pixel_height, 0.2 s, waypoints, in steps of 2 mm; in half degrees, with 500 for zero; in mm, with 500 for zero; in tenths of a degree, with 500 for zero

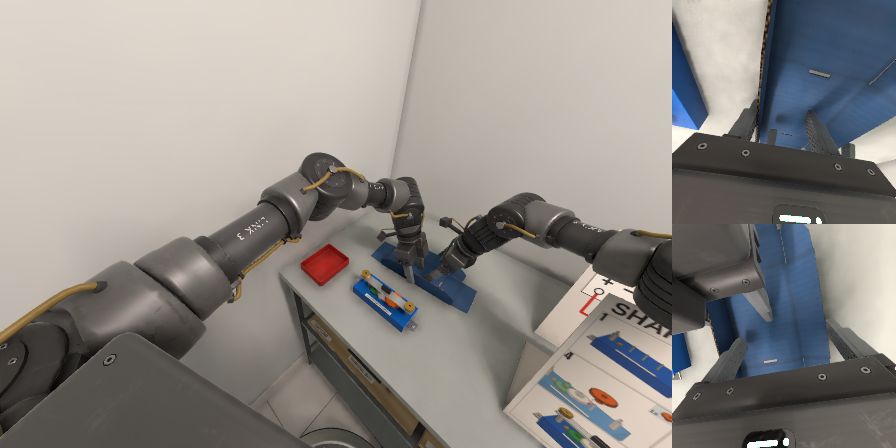R 314 556 446, -28 93 24, 64 0 77, 110. L 249 570 431, 29 93 -24, 65 0 76, 60. Base. Camera 1436, 0 65 76, 100 0 0

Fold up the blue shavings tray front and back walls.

R434266440497499502500 L415272430500499500501 B500500500
